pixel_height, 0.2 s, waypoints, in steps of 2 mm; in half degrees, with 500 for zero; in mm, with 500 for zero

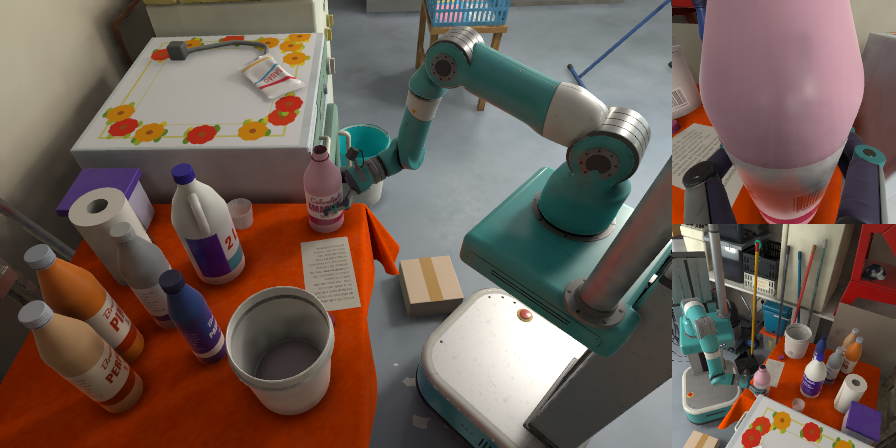R -67 683 691, -89 21 -41, -42 0 91, 72, tips 0 -43 122, 10 43 123, -10 44 123. Camera 1462, -4 74 67, 100 5 0

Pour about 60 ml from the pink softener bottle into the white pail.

R320198390500500500504t500498500i500503500m500503500
